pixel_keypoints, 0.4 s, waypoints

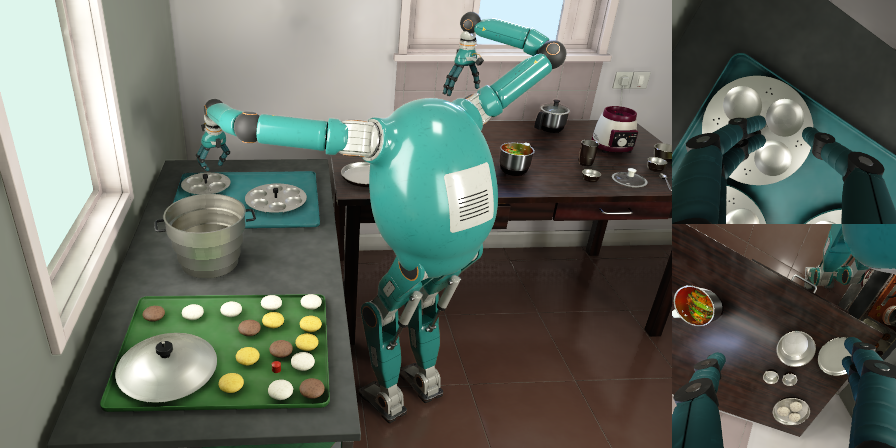R 465 -499 2280, -2 86 51, -84 26 -48, 126, tips 0 -75 146, 12 74 147, -12 74 147. L -450 -220 2274, -16 73 66, 82 -27 50, 40, tips 0 29 145, 12 -28 146, -12 -28 146. Base. Camera 1046, 2 -86 -51

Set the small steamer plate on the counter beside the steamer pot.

R628248500 L375367494383405495366411493t500500500i500500500m500500500 B499500500
